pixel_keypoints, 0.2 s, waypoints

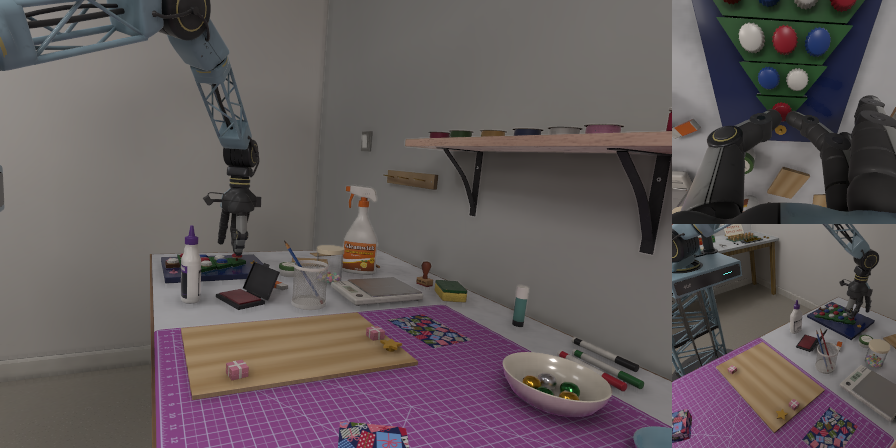R -295 67 1261, -7 99 15, -42 -16 89, 5, tips 0 -16 176, 30 104 173, 0 13 178, -30 94 176. Camera 344, 7 -99 -15

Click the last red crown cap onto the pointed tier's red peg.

R403477500401536504400535497t500508497i500504497m500487495r500500500
